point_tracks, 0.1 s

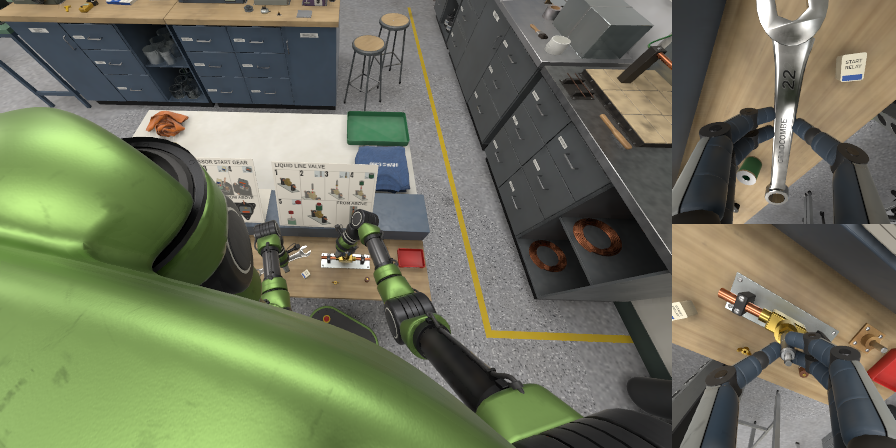R 42 123 960, 1 44 90, 84 -49 23, 4, tips 0 -10 144, 12 10 145, -12 12 146. L -226 162 976, -8 32 94, 42 87 -26, 16, tips 0 17 145, 12 -17 145, -12 -16 146. Base. Head 29 63. Camera 1818, 0 -45 -89
0: (345.7, 241.4, 0.853)
1: (342.3, 253.1, 0.958)
2: (347.0, 250.2, 0.963)
3: (0.000, -0.010, 0.144)
4: (0.012, 0.010, 0.145)
5: (-0.012, 0.012, 0.146)
10: (278.8, 255.0, 0.862)
11: (284.7, 264.0, 0.971)
12: (281.7, 256.3, 0.980)
13: (0.000, 0.017, 0.145)
14: (0.012, -0.017, 0.145)
15: (-0.012, -0.016, 0.146)
base: (0.000, 0.000, 0.000)
head: (0.497, 1.101)

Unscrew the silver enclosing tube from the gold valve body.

0: (346.4, 241.0, 0.852)
1: (344.3, 253.7, 0.955)
2: (345.8, 249.5, 0.963)
3: (0.000, 0.005, 0.137)
4: (0.012, 0.000, 0.141)
5: (-0.012, -0.001, 0.141)
10: (278.8, 254.9, 0.862)
11: (284.1, 262.3, 0.972)
12: (282.3, 257.8, 0.978)
13: (0.000, -0.011, 0.130)
14: (0.012, 0.005, 0.136)
15: (-0.012, 0.007, 0.135)
